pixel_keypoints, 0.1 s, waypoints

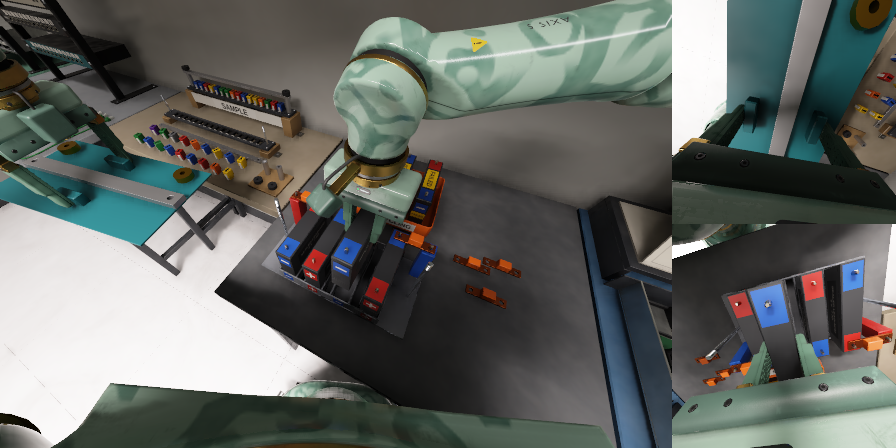R 43 8 362, 0 60 80, -88 -38 28, 34. L -395 -79 367, 0 60 80, 31 -76 57, 99. Base. Head 4 53. Camera 453, 0 -60 -80

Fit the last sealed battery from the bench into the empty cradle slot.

R532439564529521561518513534 L172311493287396488224460504 B500500500
